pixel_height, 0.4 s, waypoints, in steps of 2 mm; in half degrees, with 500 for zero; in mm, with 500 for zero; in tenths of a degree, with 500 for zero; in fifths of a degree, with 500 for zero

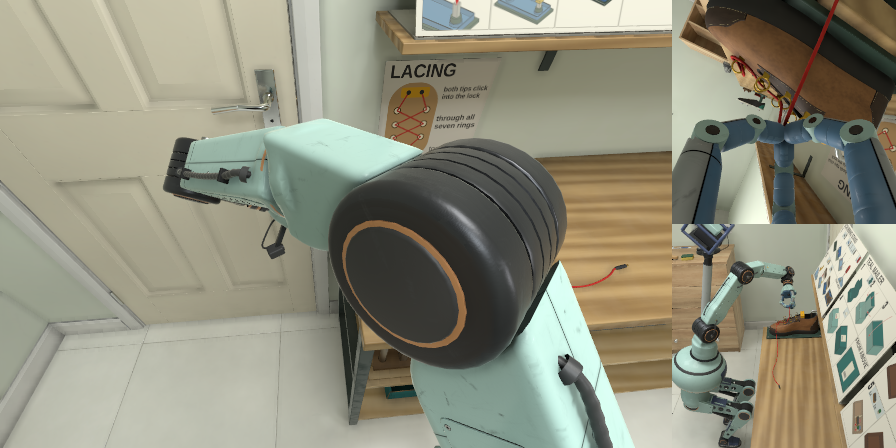R 34 357 362, 88 47 13, -11 -7 99, 0, tips 0 -7 134, 7 4 134, -7 4 134. Base. Head -5 46. Camera 1305, 0 72 70, 100 0 0

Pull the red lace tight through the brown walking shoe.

R354207483498491531501t500504497i496497497m506496496 B500500500 E499500
